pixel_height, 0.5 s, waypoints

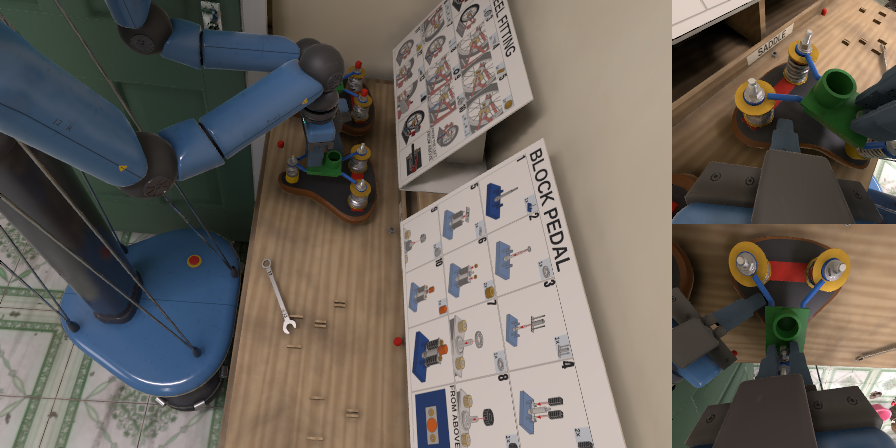R 34 735 611, 1 100 0, 21 0 -98, 18. L 91 799 659, 35 68 -65, -88 1 -47, 0. Base. Camera 865, 9 85 52, 99 -11 0

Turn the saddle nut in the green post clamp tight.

R313155129500364500500 L336159062501500501501 B500500500
